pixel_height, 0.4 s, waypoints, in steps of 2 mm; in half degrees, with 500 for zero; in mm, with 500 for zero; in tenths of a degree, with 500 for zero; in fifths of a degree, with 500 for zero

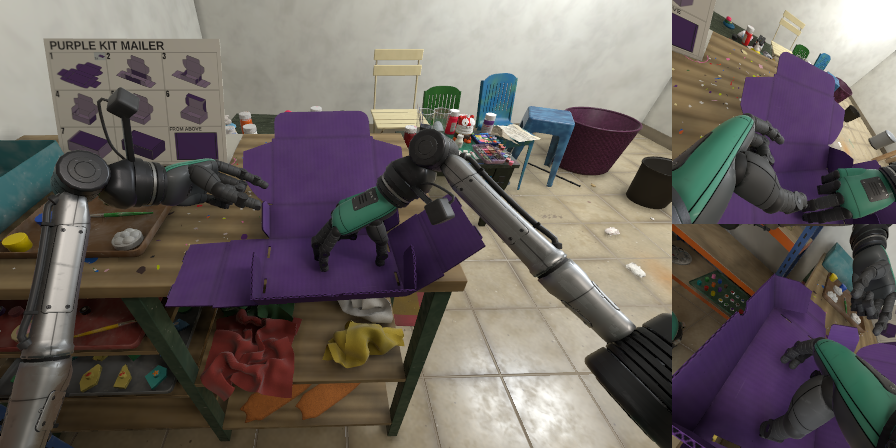R 30 389 372, -1 100 0, -100 -1 -6, 80, tips 15 -1 124, 24 94 125, 6 94 125, -10 40 66, -21 39 59. L -127 285 423, 92 40 -3, 7 -22 -97, 48, tips 15 -4 125, 15 -91 126, 6 -44 74, -10 -40 66, -22 -39 60. Base. Head -2 26. Camera 1205, 0 64 77, 100 -1 0

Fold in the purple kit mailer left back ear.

R352264403498500500497t501504501i500500500m500501501r500500500l500500500 L271201445500493468509t500507500i500495500m500500500r500500500l500500500 B500500500
